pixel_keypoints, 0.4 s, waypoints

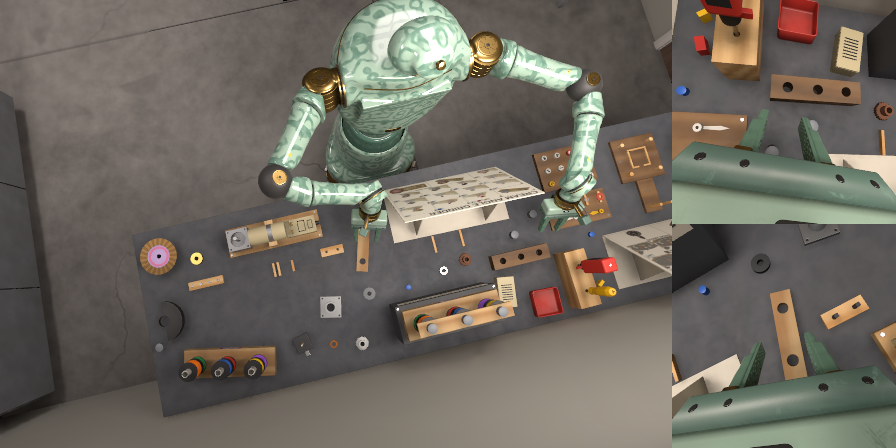R 101 46 1335, -2 63 78, -100 -4 0, 56. L 700 11 1308, 3 63 78, -100 7 -2, 43. Base. Camera 1405, 1 -12 -99

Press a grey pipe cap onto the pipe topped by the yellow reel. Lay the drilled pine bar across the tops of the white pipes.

R532484500540520500518518500 L715441533692480531710476531 B500500500
